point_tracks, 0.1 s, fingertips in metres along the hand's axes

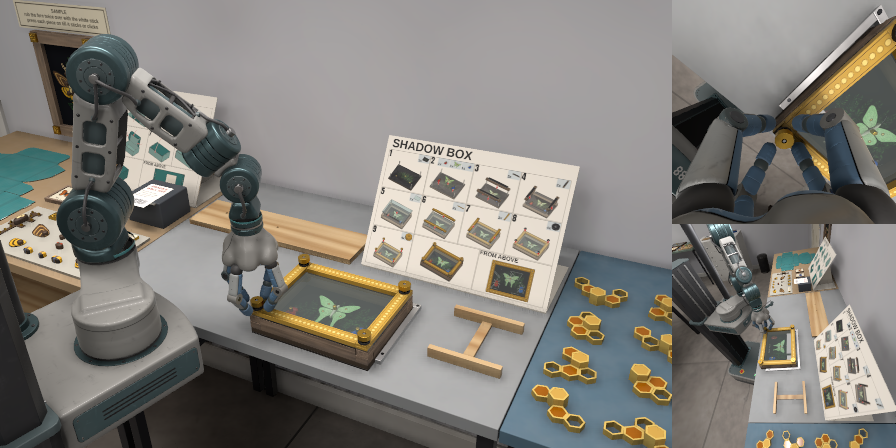R -156 148 1341, 5 87 48, 87 20 -45, 37, tips 0 -28 157, 28 0 157, 0 28 158, -29 0 158. Base. Camera 846, -4 -87 -48
0: (248.7, 245.8, 1.283)
1: (243.4, 294.9, 1.354)
2: (267.3, 302.3, 1.328)
3 thumb: (0.000, -0.028, 0.157)
4 index: (0.028, 0.000, 0.157)
5 middle: (0.000, 0.028, 0.158)
6 ring: (-0.029, 0.000, 0.158)
base: (0.000, 0.000, 0.000)

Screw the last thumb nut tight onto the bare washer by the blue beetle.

0: (248.8, 245.8, 1.283)
1: (245.2, 295.5, 1.352)
2: (265.5, 301.7, 1.330)
3 thumb: (0.000, -0.024, 0.157)
4 index: (0.023, 0.000, 0.157)
5 middle: (0.000, 0.023, 0.158)
6 ring: (-0.024, 0.000, 0.158)
